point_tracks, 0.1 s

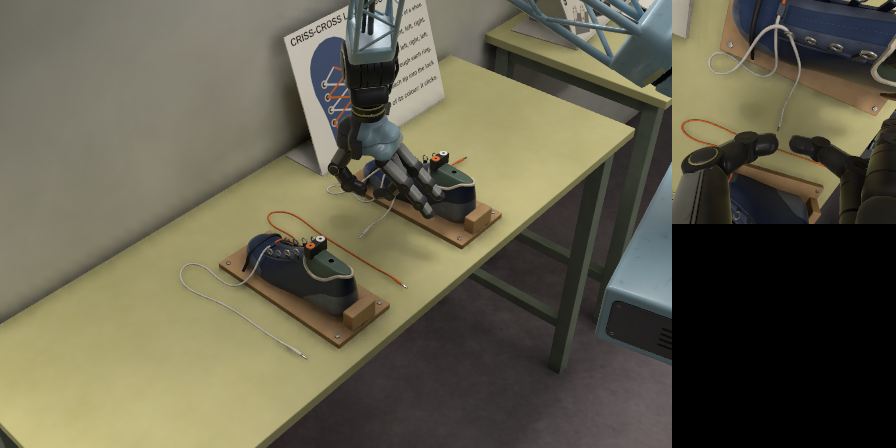R 64 -56 1643, 4 78 62, 92 22 -34, 12, tips 0 -19 158, 30 123 158, 0 16 160, -30 125 157. Base. Camera 1087, -2 -77 -63
0: (368.0, 139.9, 1.568)
1: (361.2, 191.6, 1.648)
2: (377.1, 195.2, 1.637)
3: (0.000, -0.019, 0.158)
4: (0.030, 0.123, 0.158)
5: (0.000, 0.016, 0.160)
6: (-0.030, 0.125, 0.157)
base: (0.000, 0.000, 0.000)

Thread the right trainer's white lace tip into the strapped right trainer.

0: (363.6, 162.5, 1.585)
1: (357.2, 211.7, 1.667)
2: (371.8, 217.0, 1.653)
3: (0.000, -0.020, 0.158)
4: (0.030, 0.125, 0.157)
6: (-0.030, 0.124, 0.156)
